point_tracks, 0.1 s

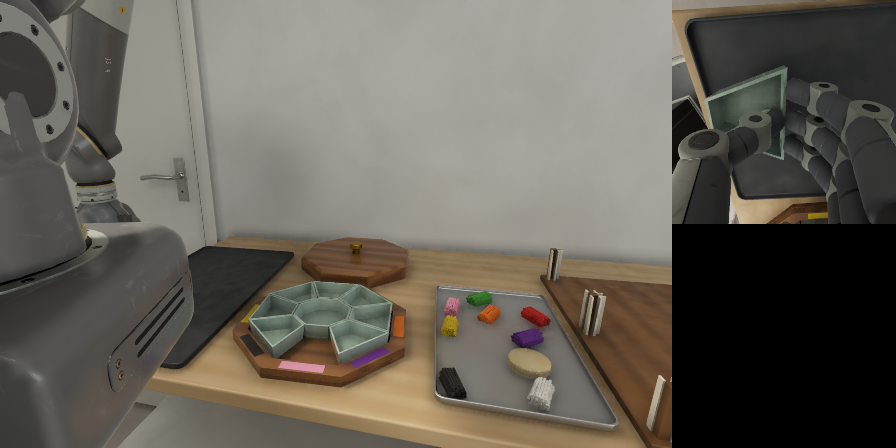R -411 126 694, 2 96 27, 36 -26 90, 0, tips 0 -11 175, 30 8 177, 0 9 177, -30 10 177. Base. Camera 1193, -2 -96 -27
0: (103.6, 229.0, 0.661)
1: (111.0, 292.6, 0.685)
2: (120.4, 288.0, 0.703)
3: (0.000, -0.011, 0.175)
4: (0.030, 0.008, 0.177)
5: (0.000, 0.009, 0.177)
6: (-0.030, 0.010, 0.177)
base: (0.000, 0.000, 0.000)

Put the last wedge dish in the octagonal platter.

0: (115.9, 223.3, 0.643)
1: (122.1, 288.4, 0.668)
2: (133.4, 284.5, 0.684)
3: (0.000, 0.014, 0.160)
4: (0.030, -0.006, 0.171)
5: (0.000, -0.004, 0.171)
6: (-0.030, -0.003, 0.171)
